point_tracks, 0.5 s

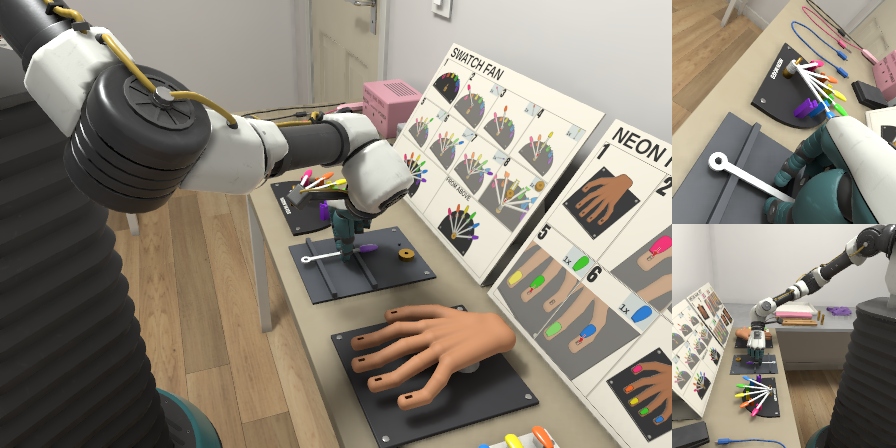R 11 41 858, -1 81 59, -25 -57 78, 4, tips 15 33 125, 16 60 125, 7 43 74, -10 41 66, -21 39 60. Base. Camera 1299, 0 -84 -54
0: (343.3, 185.8, 0.788)
1: (343.6, 252.2, 0.849)
2: (339.8, 243.5, 0.868)
3: (0.015, 0.033, 0.125)
4: (0.016, 0.060, 0.125)
5: (0.007, 0.043, 0.074)
6: (-0.010, 0.041, 0.066)
7: (-0.021, 0.039, 0.060)
base: (0.000, 0.000, 0.000)

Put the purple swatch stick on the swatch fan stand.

0: (343.1, 186.8, 0.789)
1: (343.2, 252.3, 0.852)
2: (340.0, 244.9, 0.867)
3: (0.015, 0.039, 0.125)
4: (0.017, 0.055, 0.125)
6: (-0.010, 0.040, 0.065)
7: (-0.022, 0.039, 0.059)
